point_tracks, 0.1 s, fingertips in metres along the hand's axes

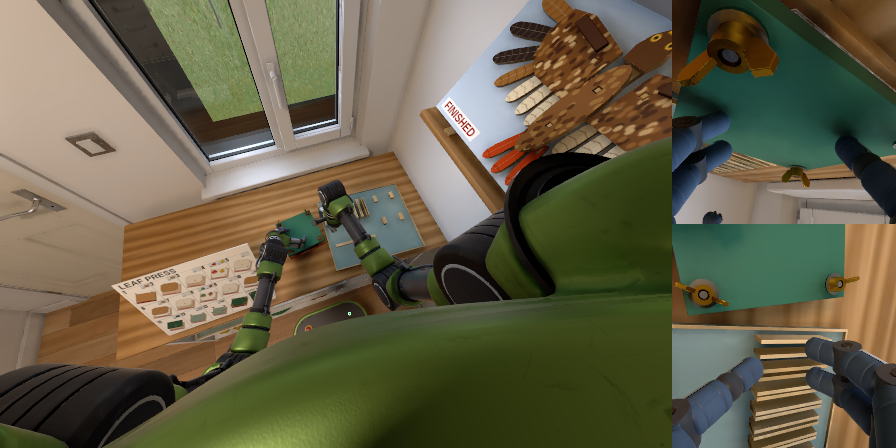R -41 -19 953, -26 8 96, -43 -90 -4, 29, tips 0 -24 145, 12 23 147, -12 22 146. L -179 48 976, 39 -11 91, -83 -46 30, 74, tips 0 46 146, 12 -46 146, -12 -44 146. Base. Head -20 64. Camera 1771, 0 -43 -90
0: (332.3, 215.5, 0.838)
1: (327.8, 223.8, 0.954)
2: (322.9, 213.3, 0.952)
3 thumb: (0.000, -0.024, 0.145)
4 index: (0.012, 0.023, 0.147)
5 middle: (-0.012, 0.022, 0.146)
10: (276.4, 238.9, 0.867)
11: (285.6, 229.1, 0.991)
12: (302.3, 239.3, 0.962)
13 thumb: (0.000, 0.046, 0.146)
14 index: (0.012, -0.046, 0.146)
15 middle: (-0.012, -0.044, 0.146)
base: (0.000, 0.000, 0.000)
head: (-0.343, 1.125)

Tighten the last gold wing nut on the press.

0: (334.0, 216.6, 0.836)
1: (329.0, 226.0, 0.951)
2: (320.6, 217.8, 0.944)
4 index: (0.012, 0.023, 0.146)
5 middle: (-0.012, 0.023, 0.146)
10: (277.2, 239.9, 0.875)
11: (286.0, 230.2, 0.999)
12: (302.7, 240.4, 0.970)
13 thumb: (0.000, 0.047, 0.146)
14 index: (0.012, -0.044, 0.148)
15 middle: (-0.012, -0.045, 0.146)
head: (-0.342, 1.125)
